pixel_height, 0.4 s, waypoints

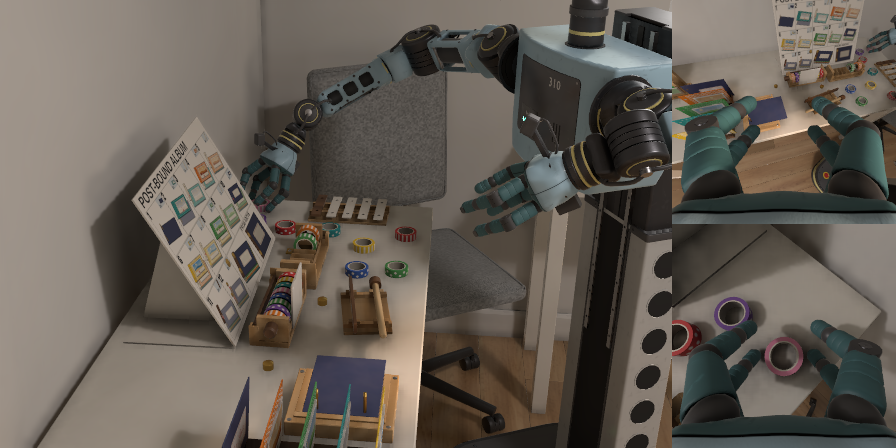R -181 787 1858, -53 74 -41, -62 0 79, 55, tips 19 -35 131, 19 36 131, -19 35 131, -19 -36 131. L 202 497 1138, -79 53 32, 37 0 93, 56, tips 19 36 131, 19 -36 131, -19 -36 131, -19 36 131. Base. Camera 814, 0 42 91, 100 0 0

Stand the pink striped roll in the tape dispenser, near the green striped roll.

R255197028500500500485t500507500i500495500m500493500r500507500 L483207317500502500501t500500500i500500499m500500500r500500500 B500500500
